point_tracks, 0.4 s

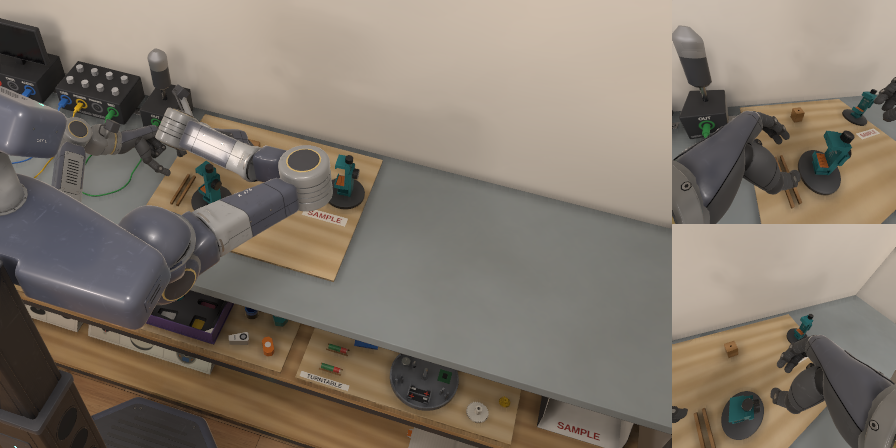R -238 -150 1708, -15 35 92, 95 -22 24, 32, tips 15 24 124, 24 70 125, 6 70 125, -10 40 66, -21 39 60. L -388 -150 1816, 67 63 39, -39 75 -54, 50, tips 15 -14 124, 24 -79 125, 7 -80 125, -10 -40 66, -21 -39 60. Base. Camera 2255, 3 -63 -78
0: (230.1, 131.3, 1.597)
1: (217.3, 158.3, 1.702)
2: (239.9, 153.8, 1.714)
3: (0.015, 0.024, 0.124)
4: (0.024, 0.070, 0.125)
5: (0.006, 0.070, 0.125)
6: (-0.010, 0.040, 0.066)
7: (-0.021, 0.039, 0.060)
10: (132.7, 125.6, 1.769)
11: (164.2, 170.6, 1.797)
12: (179.2, 149.8, 1.835)
13: (0.015, -0.014, 0.124)
14: (0.024, -0.079, 0.125)
15: (0.007, -0.080, 0.125)
16: (-0.010, -0.040, 0.066)
17: (-0.021, -0.039, 0.060)
base: (0.000, 0.000, 0.000)

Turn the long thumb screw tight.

0: (259.2, 146.5, 1.577)
1: (237.3, 161.9, 1.682)
2: (258.2, 153.3, 1.699)
3: (0.014, 0.023, 0.124)
10: (131.8, 125.4, 1.770)
11: (163.5, 170.1, 1.798)
12: (178.2, 149.4, 1.836)
